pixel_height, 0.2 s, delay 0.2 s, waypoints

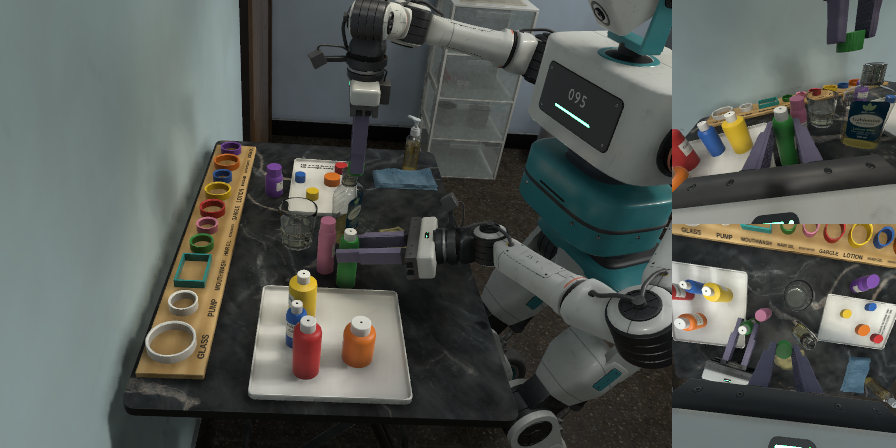R 73 498 936, 0 100 1, 1 -1 100, 29. L 60 626 835, -95 24 19, 20 0 98, 34. Base. Camera 710, 4 56 82, 100 -7 0

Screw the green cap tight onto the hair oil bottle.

R355194181500421500488 L344248083500501500490 B500500500
